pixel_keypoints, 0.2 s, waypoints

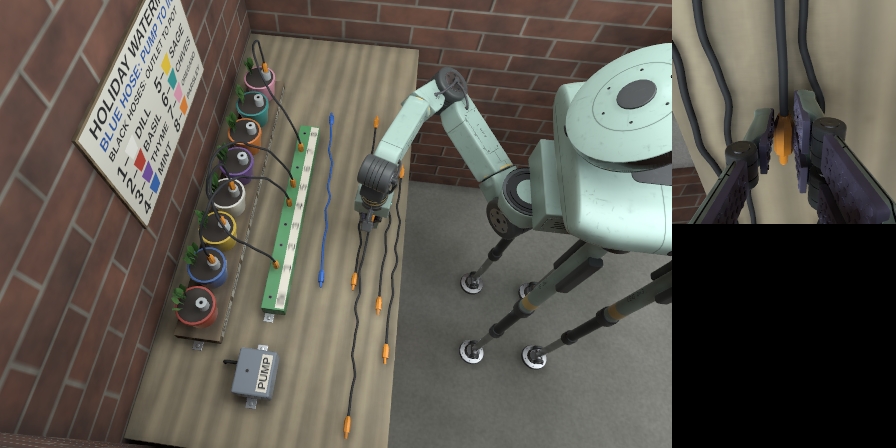R 92 -6 1226, 1 42 91, -96 -23 12, 14. Base. Camera 1131, 0 -45 -89

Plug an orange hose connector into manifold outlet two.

R537453491537493487529490487 B500500500
